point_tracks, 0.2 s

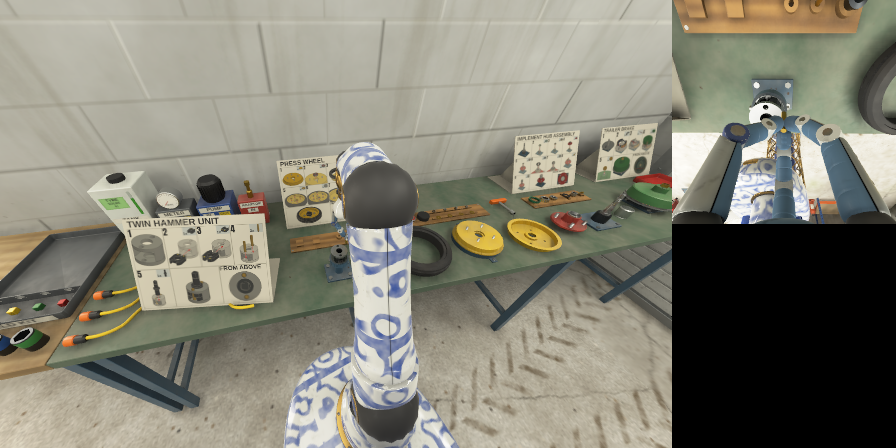R 35 34 751, 0 76 65, 95 20 -23, 3, tips 0 -9 147, 7 5 147, -9 5 146. Base. Camera 1558, 0 -75 -66
0: (346.8, 204.0, 0.673)
1: (342.1, 232.3, 0.754)
2: (348.7, 233.8, 0.749)
3: (0.000, -0.009, 0.147)
4: (0.007, 0.005, 0.147)
5: (-0.009, 0.005, 0.146)
base: (0.000, 0.000, 0.000)

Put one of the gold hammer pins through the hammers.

0: (339.7, 205.4, 0.674)
1: (336.2, 233.8, 0.754)
2: (341.9, 235.1, 0.749)
3: (0.000, -0.001, 0.142)
4: (-0.004, -0.001, 0.140)
5: (0.003, -0.002, 0.139)
